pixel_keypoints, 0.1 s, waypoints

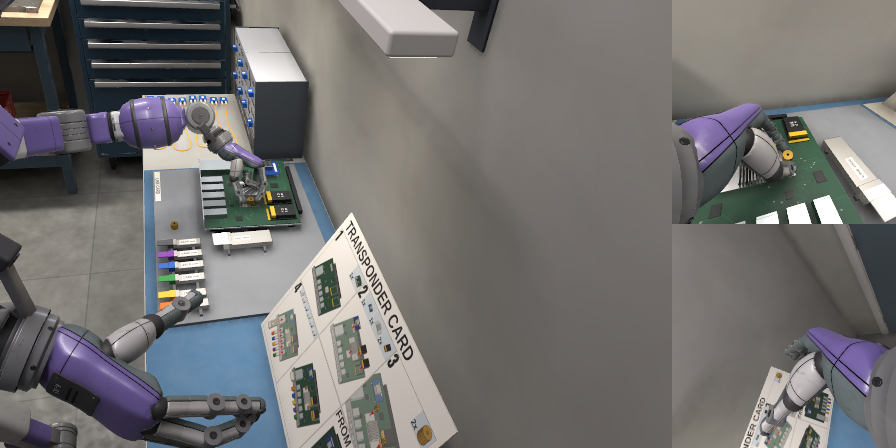R -106 117 484, 68 -13 72, 53 76 -37, 96, tips 15 -12 123, 21 106 124, 4 106 125, -13 107 122. L -205 -63 1286, 6 100 5, -96 7 -28, 10, tips 17 -29 124, 16 -63 124, 7 -45 62, -10 -43 56. Base. Camera 815, 11 -78 -61

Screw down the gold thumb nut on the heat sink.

R250764501357614501413777501 L404387495407462497422458503t500500500i499499501m500502506r500503505 B500500500
